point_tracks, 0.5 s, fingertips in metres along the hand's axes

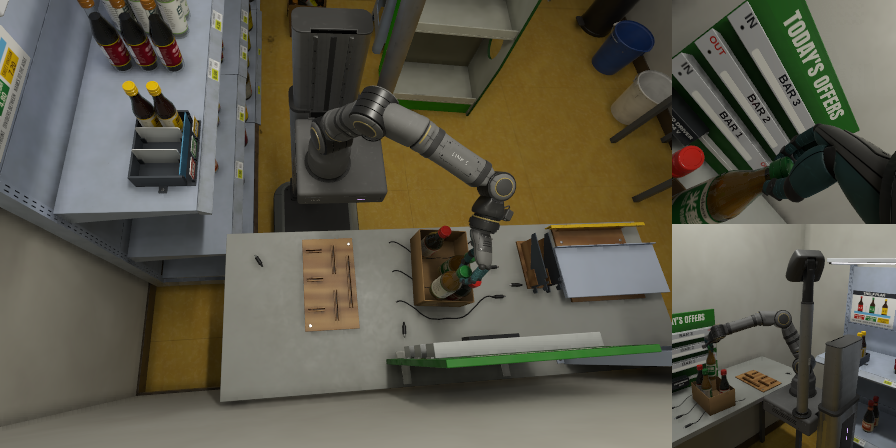R 308 117 859, -31 64 70, 2 75 -67, 23, tips 13 20 106, 17 55 106, 3 56 106. Base. Camera 1098, 9 -35 -93
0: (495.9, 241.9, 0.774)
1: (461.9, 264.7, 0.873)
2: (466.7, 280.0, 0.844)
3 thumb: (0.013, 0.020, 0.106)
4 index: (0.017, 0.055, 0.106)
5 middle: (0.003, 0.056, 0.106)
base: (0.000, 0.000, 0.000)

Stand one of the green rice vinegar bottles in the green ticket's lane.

0: (498.8, 227.2, 0.667)
1: (461.1, 258.3, 0.760)
2: (465.3, 269.7, 0.741)
3 thumb: (0.014, 0.038, 0.101)
4 index: (0.017, 0.045, 0.102)
5 middle: (0.004, 0.049, 0.104)
